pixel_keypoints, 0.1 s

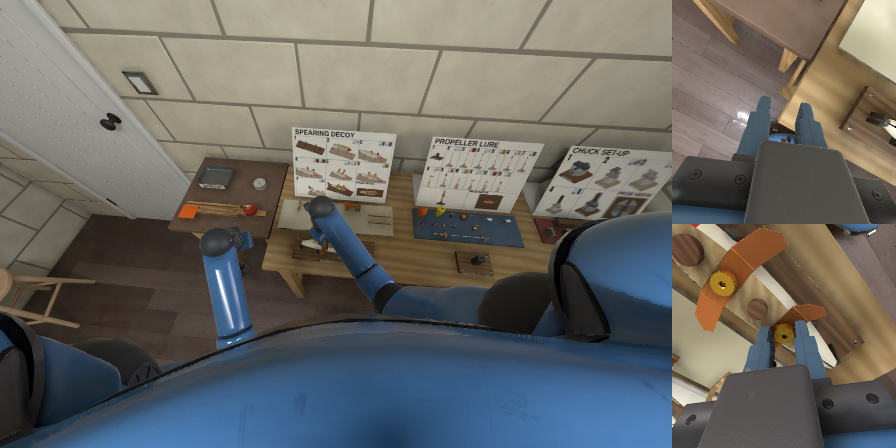R -41 63 845, 0 48 88, -64 67 -37, 24. L -314 65 772, -10 9 99, 97 -22 12, 28. Camera 863, 0 -49 -87

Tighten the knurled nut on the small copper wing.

R487501500490516502486530498 L396527500
